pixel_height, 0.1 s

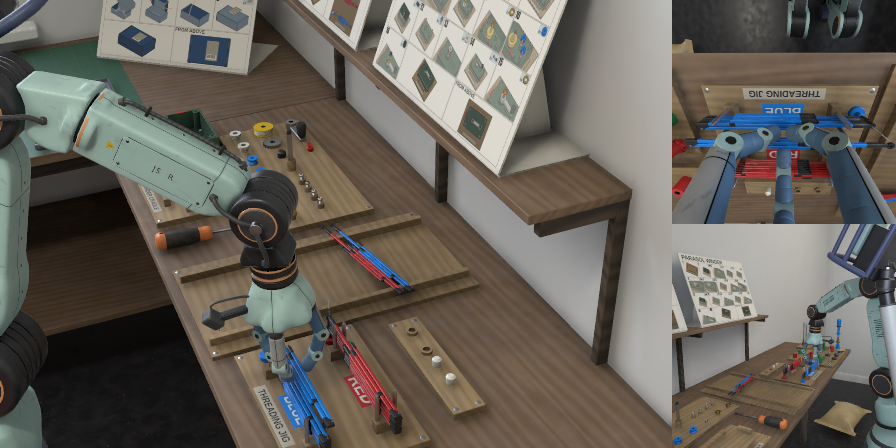R -93 871 1033, 6 100 1, 14 -2 99, 15, tips 0 -13 146, 10 5 145, -19 11 148. Base. Camera 952, -2 53 85, 100 4 0

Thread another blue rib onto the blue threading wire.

R289367078500500500486t500504498i496501499m509494496 B500500500
